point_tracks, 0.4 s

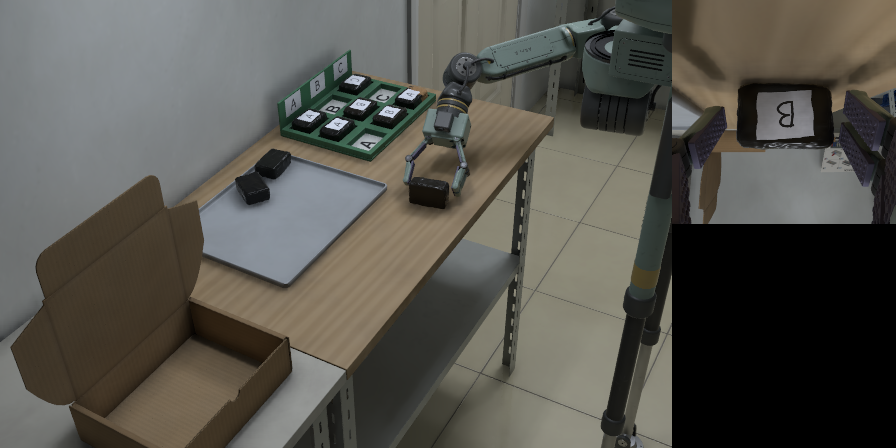R 190 -81 1728, -28 92 -26, 92 19 -33, 89. Base. Camera 999, -5 -81 -59
0: (445.9, 127.5, 1.759)
1: (404.8, 177.3, 1.746)
2: (457.7, 186.7, 1.710)
base: (0.000, 0.000, 0.000)

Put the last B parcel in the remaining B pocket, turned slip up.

0: (446.4, 127.6, 1.759)
1: (409.1, 178.1, 1.743)
2: (454.2, 186.1, 1.712)
